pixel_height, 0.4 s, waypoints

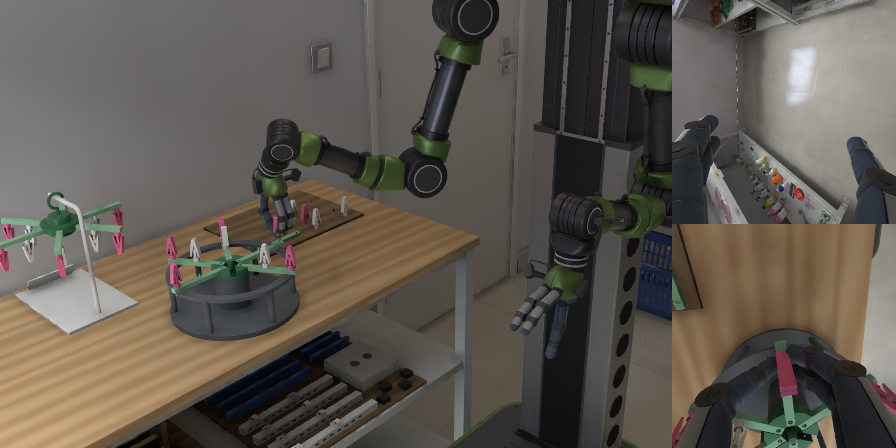R -179 810 1790, 8 99 -7, 68 -11 -72, 5, tips 0 -12 144, 12 11 146, -12 11 146. L 326 831 1300, -50 71 -50, 51 71 49, 126, tips 0 75 145, 12 -74 147, -12 -74 147. Base. Camera 955, -2 41 91, 100 5 0

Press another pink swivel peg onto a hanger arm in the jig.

R277231139500501500495t500513495i500488495m500486494 L536338124 B500500500
